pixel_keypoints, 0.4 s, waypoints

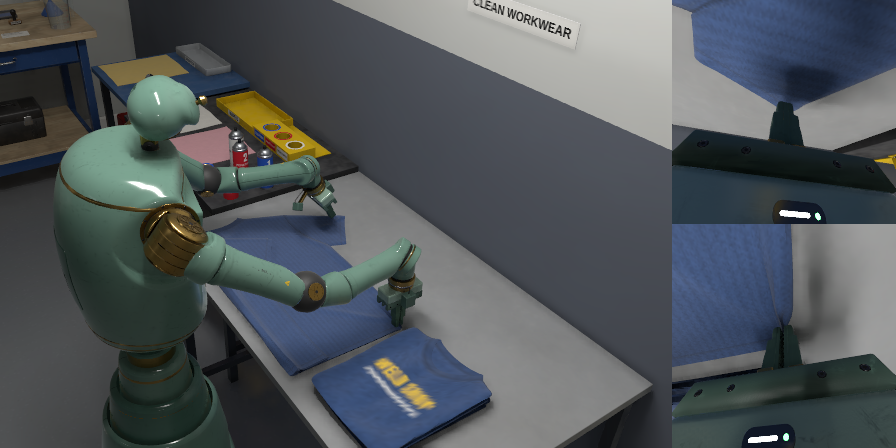R 160 253 1778, -2 84 55, 84 -28 47, 3. L -16 -34 2153, 37 60 71, -55 -47 69, 0. Base. Camera 1194, 3 -84 -55

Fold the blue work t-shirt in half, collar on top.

R561584509553642507562635510 L475445504487477504492482505 B502500484
